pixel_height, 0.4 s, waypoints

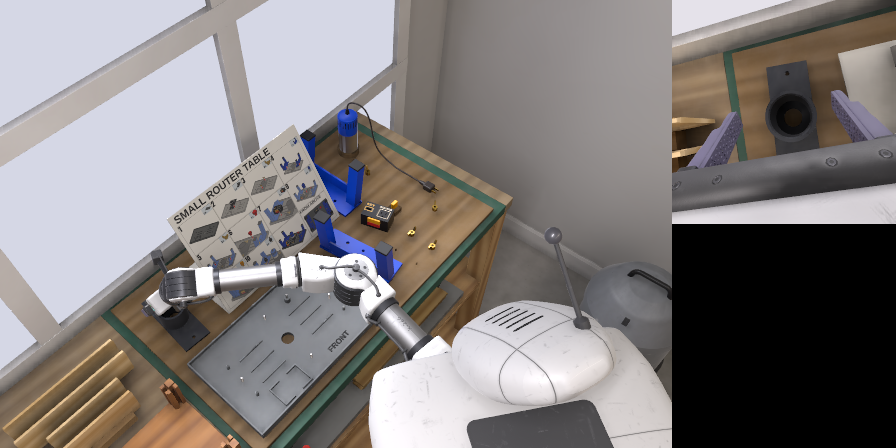R -461 1272 804, -44 81 39, 67 0 75, 100. Base. Camera 1392, -3 78 62, 100 4 0

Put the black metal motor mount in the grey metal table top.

R171310042499507498500 B500500500
